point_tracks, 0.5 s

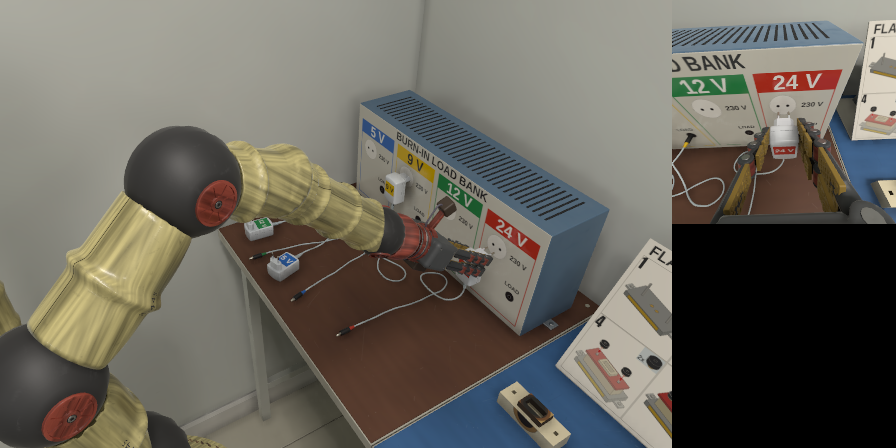R 263 64 1079, 70 19 69, 52 53 -67, 42. Base. Camera 883, 1 -79 -62
0: (434.4, 246.1, 0.996)
1: (458.7, 246.8, 1.100)
2: (480.4, 264.9, 1.058)
base: (0.000, 0.000, 0.000)

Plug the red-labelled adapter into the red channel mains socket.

0: (442.6, 240.5, 1.003)
1: (467.5, 244.7, 1.104)
2: (485.4, 258.7, 1.070)
